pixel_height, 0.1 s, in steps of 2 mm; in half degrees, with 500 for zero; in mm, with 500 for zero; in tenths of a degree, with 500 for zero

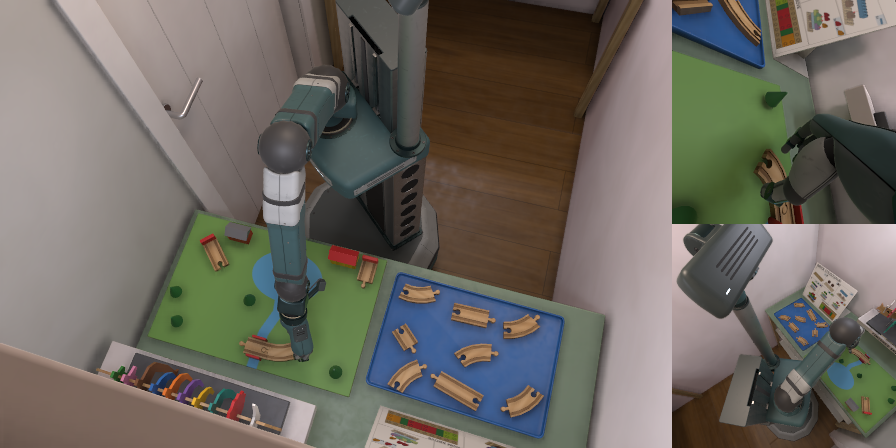R -239 1469 295, -35 94 6, 30 17 -94, 33, tips 15 14 124, 15 80 125, 6 44 73. Base. Camera 2308, -9 92 39, 100 9 0

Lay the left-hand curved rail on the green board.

R312336421522465509501t500500500i500500500m500500501 B500500500
